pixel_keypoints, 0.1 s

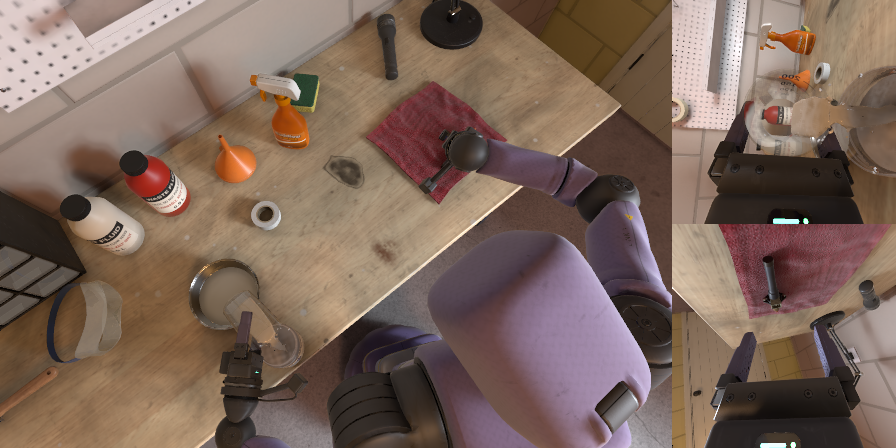R 261 -166 855, 19 -25 95, -82 -58 2, 68. L -149 177 720, 7 -91 40, 10 41 91, 66. Camera 895, -4 -34 -94

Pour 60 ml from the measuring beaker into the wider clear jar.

R627389500 L405755501423652496410640503
